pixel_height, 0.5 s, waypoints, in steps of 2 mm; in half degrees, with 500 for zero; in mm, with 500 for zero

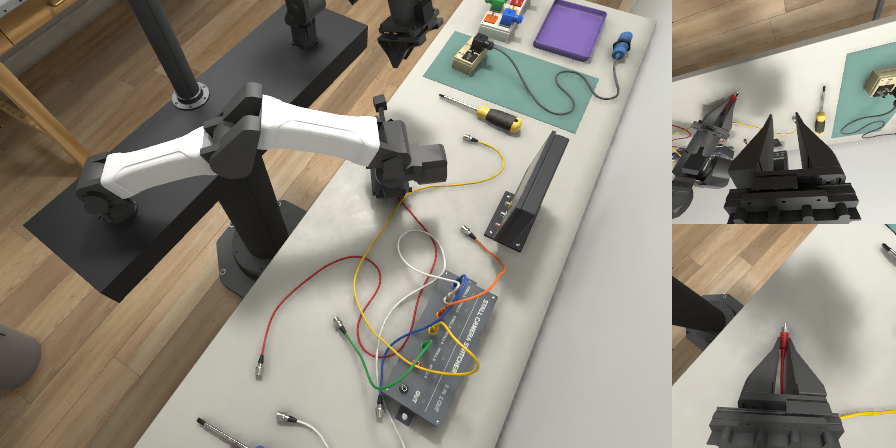R 80 696 542, 5 82 57, 100 -8 3, 10. L 108 568 690, 29 93 -22, 64 -2 77, 30. Camera 1511, -4 88 47, 100 4 0

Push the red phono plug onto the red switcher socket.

R393148434487495483490 L398057472
